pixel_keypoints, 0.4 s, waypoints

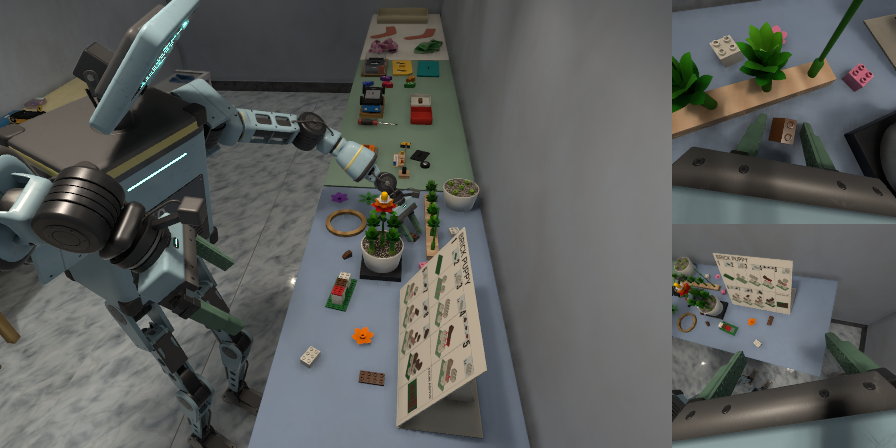R -148 92 575, 58 51 64, 29 60 -75, 110. L 271 35 1456, 50 84 18, -65 51 -57, 47. Base. Camera 1753, -3 -78 -63

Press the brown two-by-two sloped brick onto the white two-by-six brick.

R317537500 L560472503574518510579512495 B500500500
